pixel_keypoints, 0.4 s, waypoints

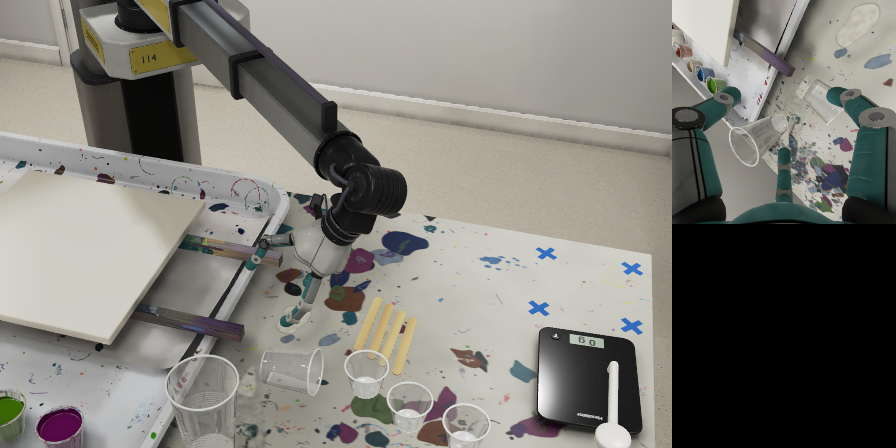R -83 101 1326, -56 60 57, 78 62 10, 106, tips 0 -61 147, 52 31 147, -52 31 147. Camera 1105, 1 -79 -61

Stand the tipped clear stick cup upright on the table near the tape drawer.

R490599547418622544479694544t500500500i500500500m500500500
